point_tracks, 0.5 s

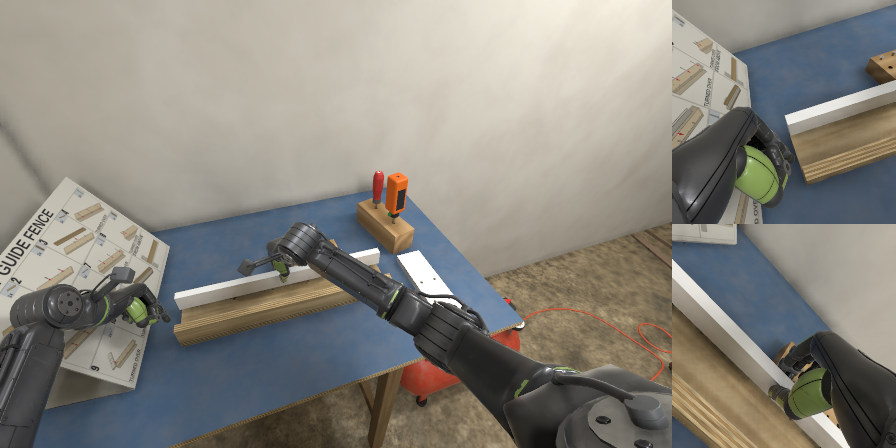R -131 121 772, 0 73 69, -50 -60 63, 10, tips 19 34 123, 21 60 126, 6 57 126, -12 54 122, -27 55 109. L -365 202 670, 44 68 59, 34 48 -81, 0, tips 21 -44 80, 17 -47 124, 6 -44 75, -10 -40 66, -22 -38 59. Base. Camera 1447, 0 -78 -63
0: (275.2, 238.7, 0.690)
1: (284.0, 276.8, 0.763)
2: (279.2, 268.3, 0.782)
3: (0.019, 0.034, 0.123)
4: (0.021, 0.060, 0.126)
5: (0.006, 0.057, 0.126)
6: (-0.012, 0.054, 0.122)
7: (-0.027, 0.055, 0.109)
10: (115.4, 286.3, 0.599)
11: (162.9, 321.3, 0.662)
12: (163.9, 314.5, 0.678)
13: (0.021, -0.044, 0.080)
14: (0.017, -0.047, 0.124)
15: (0.006, -0.044, 0.075)
16: (-0.010, -0.040, 0.066)
17: (-0.022, -0.038, 0.059)
base: (0.000, 0.000, 0.000)

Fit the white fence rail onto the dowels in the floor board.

0: (275.7, 241.9, 0.695)
1: (283.6, 278.0, 0.771)
2: (280.4, 272.3, 0.784)
3: (0.018, 0.083, 0.089)
4: (0.019, 0.026, 0.106)
5: (0.005, 0.040, 0.116)
6: (-0.011, 0.048, 0.119)
10: (115.3, 286.4, 0.599)
11: (162.8, 321.5, 0.661)
12: (163.8, 314.6, 0.677)
13: (0.022, -0.044, 0.080)
14: (0.018, -0.048, 0.125)
15: (0.006, -0.043, 0.075)
16: (-0.010, -0.040, 0.067)
17: (-0.022, -0.038, 0.060)
